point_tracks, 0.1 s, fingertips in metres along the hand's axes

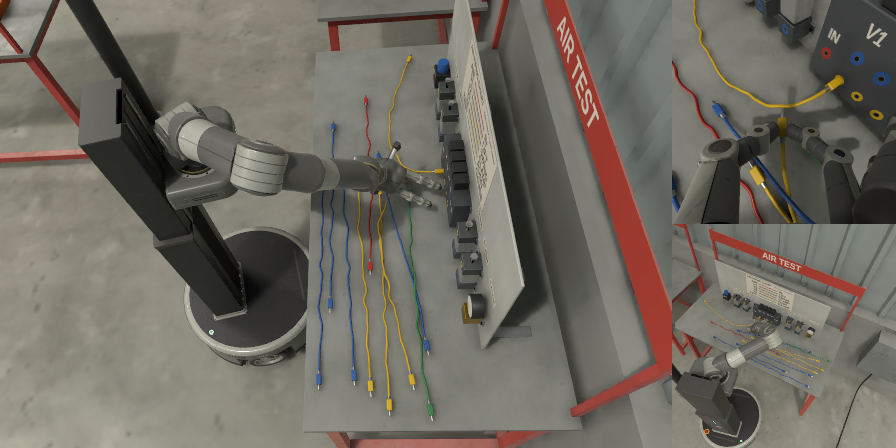R 204 -155 1567, 48 -8 87, 76 53 -37, 7, tips 0 -18 175, 30 126 155, 0 12 177, -30 127 155. Base. Camera 1368, -8 -49 -87
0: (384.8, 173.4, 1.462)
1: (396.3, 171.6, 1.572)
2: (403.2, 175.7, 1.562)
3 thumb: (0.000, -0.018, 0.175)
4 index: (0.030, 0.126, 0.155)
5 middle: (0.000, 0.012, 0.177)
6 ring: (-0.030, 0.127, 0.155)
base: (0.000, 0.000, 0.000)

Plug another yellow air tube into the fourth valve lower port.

0: (384.0, 171.1, 1.452)
1: (399.9, 171.7, 1.556)
2: (404.4, 175.5, 1.548)
3 thumb: (0.000, 0.011, 0.160)
4 index: (0.030, 0.126, 0.156)
5 middle: (0.000, -0.030, 0.150)
6 ring: (-0.030, 0.126, 0.155)
